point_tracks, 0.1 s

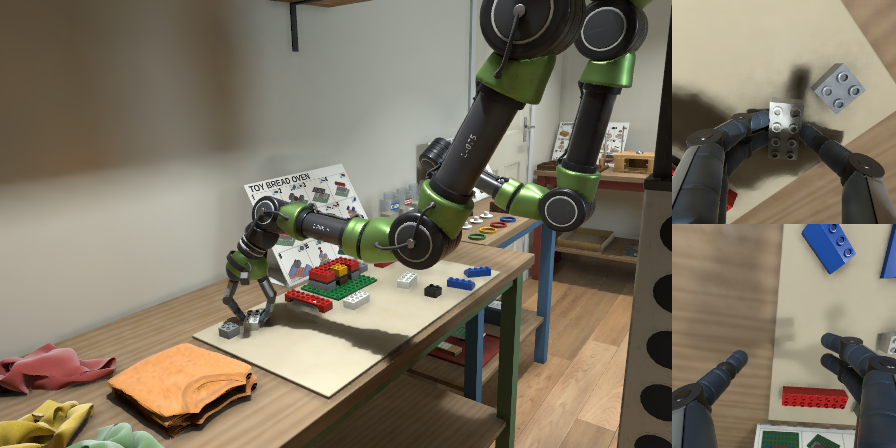R 309 22 1476, 4 97 25, -48 24 -84, 74, tips 0 -46 146, 12 45 147, -12 45 147. L -185 202 1152, 6 96 26, -100 6 1, 27, tips 0 23 145, 12 -22 147, -12 -21 147. Base. Camera 1317, -4 -96 -26
0: (444.2, 189.0, 1.445)
1: (448.7, 226.5, 1.516)
2: (438.6, 234.9, 1.436)
3: (0.000, -0.046, 0.146)
4: (0.012, 0.045, 0.147)
5: (-0.012, 0.045, 0.147)
10: (245.9, 262.9, 1.121)
11: (241.0, 314.6, 1.152)
12: (262.3, 313.4, 1.152)
13: (0.000, 0.023, 0.145)
14: (0.012, -0.022, 0.147)
15: (-0.012, -0.021, 0.147)
base: (0.000, 0.000, 0.000)

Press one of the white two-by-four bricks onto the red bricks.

0: (444.3, 189.0, 1.445)
1: (448.7, 226.5, 1.516)
2: (438.6, 234.9, 1.436)
4: (0.012, 0.046, 0.147)
5: (-0.012, 0.046, 0.147)
10: (245.8, 261.0, 1.120)
11: (244.5, 312.6, 1.152)
12: (258.7, 311.8, 1.151)
13: (0.000, 0.006, 0.140)
14: (0.012, -0.010, 0.143)
15: (-0.012, -0.007, 0.142)
